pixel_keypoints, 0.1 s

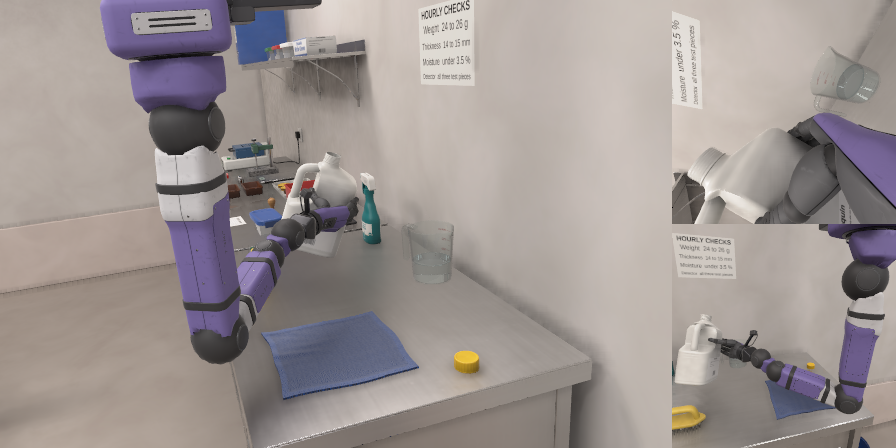R -6 -74 1399, -5 -56 83, 95 23 21, 93, tips 11 -10 122, 21 108 117, 3 109 122, -13 111 116, -28 104 97. Base. Camera 579, -8 -95 -29

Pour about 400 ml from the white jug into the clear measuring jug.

R497495488471456491510463490t510553497i499471506m501479502r500497501l499495503 B500500500
